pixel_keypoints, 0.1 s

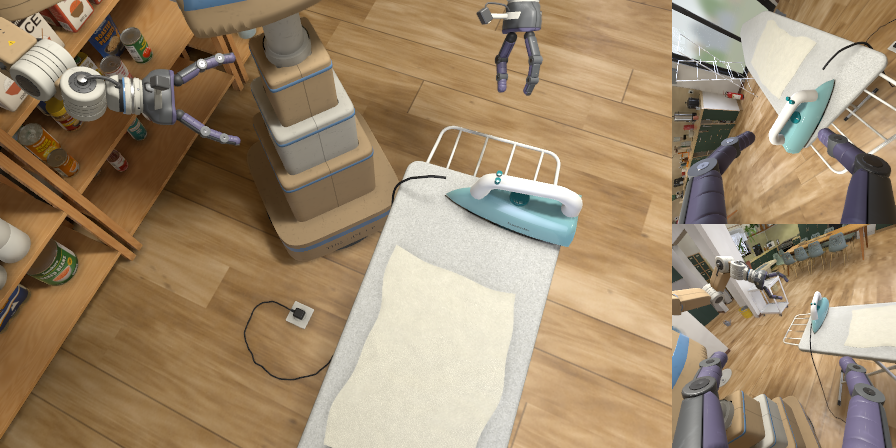R -189 -221 954, 93 -5 37, 6 100 -1, 126, tips 0 -74 146, 0 74 147. L 343 -264 1024, 0 96 29, -24 -28 93, 73, tips 0 48 146, 0 -42 147. Camera 2013, -10 -39 -91

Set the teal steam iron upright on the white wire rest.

R323310500391253500396374500 L679225490669317499684329507t500493500i500502500
